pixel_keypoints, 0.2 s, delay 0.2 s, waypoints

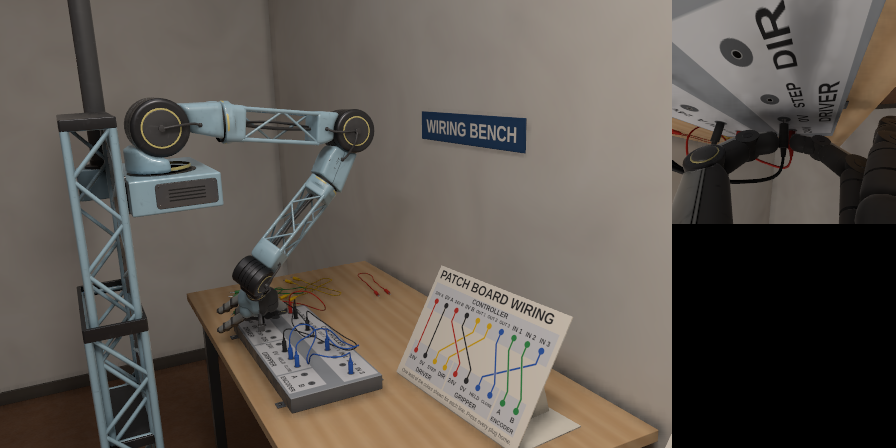R -222 279 1824, -2 52 85, -99 9 -8, 11, tips 0 -18 158, 30 121 160, 0 17 160, -30 121 160. Base. Camera 765, -5 -97 -24

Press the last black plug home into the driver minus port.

R422614501429638500422640501t500510495i500500500m500483491r500500499 B500500500
